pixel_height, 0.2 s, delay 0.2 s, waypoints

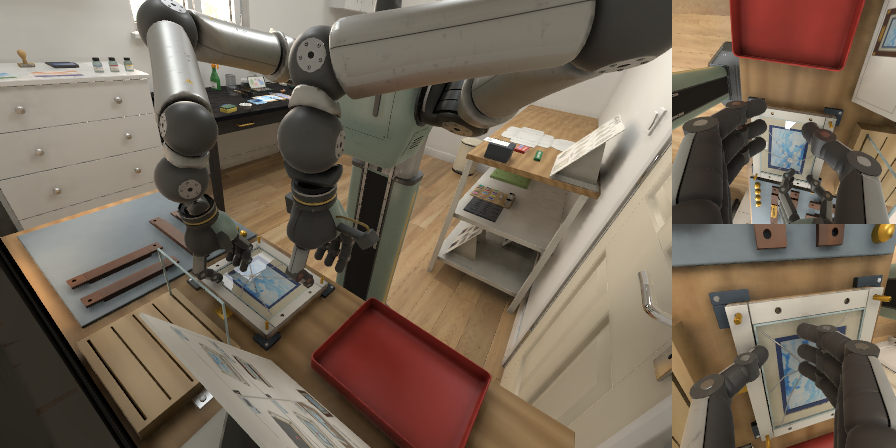R -182 453 476, 14 97 21, 59 -25 77, 29, tips 0 -25 146, 23 22 146, 0 22 146, -23 22 147. L 8 346 379, 10 98 15, -59 18 -78, 35, tips 0 28 145, 23 -26 146, 0 -25 147, -23 -26 147. Base. Camera 498, 6 56 83, 99 -11 0

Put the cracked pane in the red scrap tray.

R228258064494500504485t500508497i500500500m500500500r500500500 L301268154512500491501t500501500i500500500m500500500r500500500 B500500500
